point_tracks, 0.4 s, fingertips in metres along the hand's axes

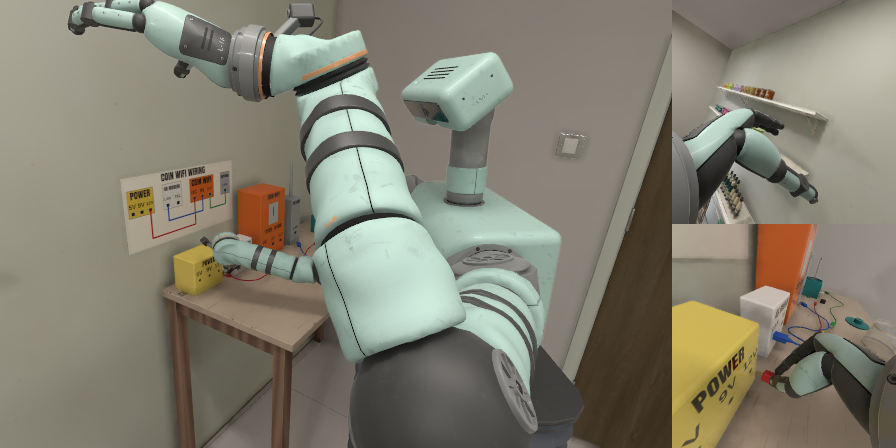R -346 153 1242, -50 67 54, 54 -25 81, 0, tips 13 32 104, 14 47 105, 5 38 53. L -199 -178 386, -80 -7 59, 58 17 80, 81, tips 13 10 103, 18 -89 104, 3 -89 105. Base. Camera 641, 7 -94 -33
0: (241.6, 246.8, 1.177)
1: (225.3, 271.6, 1.234)
2: (230.0, 269.5, 1.251)
3 thumb: (0.013, 0.032, 0.104)
4 index: (0.014, 0.047, 0.105)
5 middle: (0.005, 0.038, 0.053)
10: (208.7, 15.9, 0.315)
11: (181.0, 70.1, 0.427)
12: (80.5, 15.7, 0.346)
13 thumb: (0.013, 0.010, 0.103)
14 index: (0.018, -0.089, 0.104)
15 middle: (0.003, -0.089, 0.105)
base: (0.000, 0.000, 0.000)

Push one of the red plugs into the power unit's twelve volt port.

0: (239.0, 245.9, 1.181)
1: (223.0, 270.7, 1.238)
2: (227.7, 268.6, 1.254)
3 thumb: (0.014, 0.036, 0.102)
4 index: (0.015, 0.040, 0.102)
10: (208.6, 15.9, 0.315)
11: (180.9, 70.2, 0.427)
12: (80.5, 15.7, 0.346)
